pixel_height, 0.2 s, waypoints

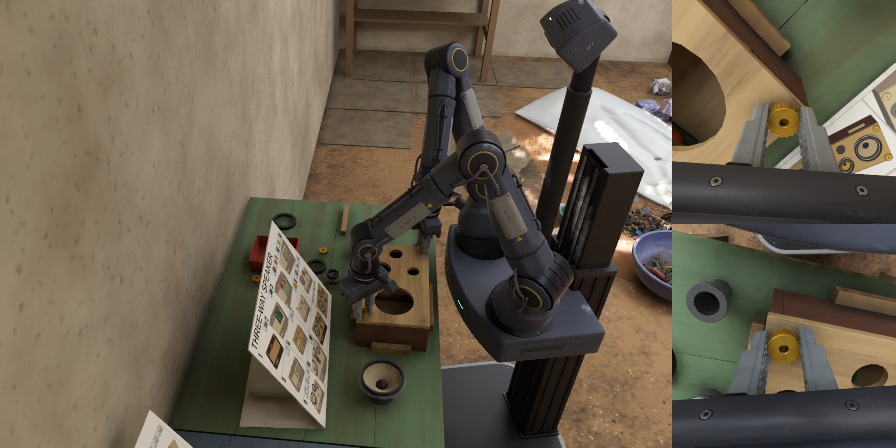R 248 1099 1309, -1 100 0, 20 0 -98, 24. L 73 1097 1058, 0 100 0, -81 0 -58, 23. Base. Camera 1209, 0 61 79, 100 -1 0

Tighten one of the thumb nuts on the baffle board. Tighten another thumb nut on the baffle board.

R422246109499553500476 L362311111500553500477 B500500500
